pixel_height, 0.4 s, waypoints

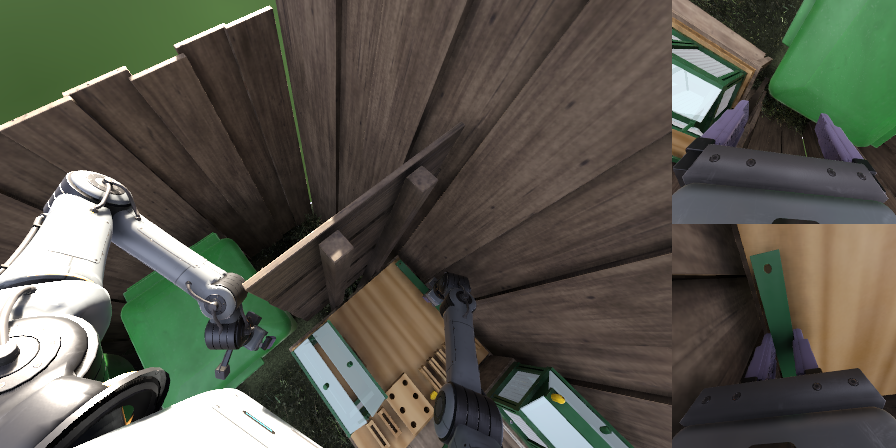R 350 981 135, 0 100 0, -77 0 -63, 27. L -226 785 8, 0 100 0, -88 0 48, 94. Base. Camera 1020, 0 92 40, 100 0 0

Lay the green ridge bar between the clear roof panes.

R423305163500496500473 L255331235 B500500500
